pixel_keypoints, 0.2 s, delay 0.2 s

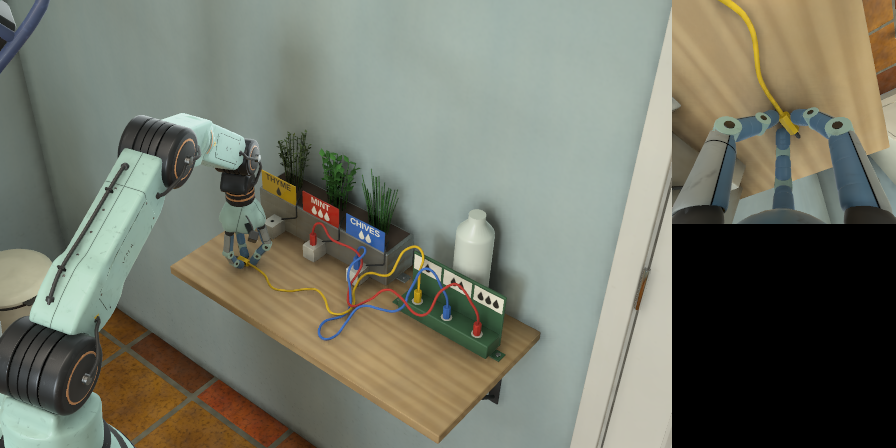R -190 72 1984, 2 82 57, -98 -9 16, 15, tips 0 -15 146, 15 9 146, -13 6 144. Base. Camera 1290, 0 -79 -62

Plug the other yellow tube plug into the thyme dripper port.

R404468492414540493404538492t500503498i493494496m502503500 B500500500
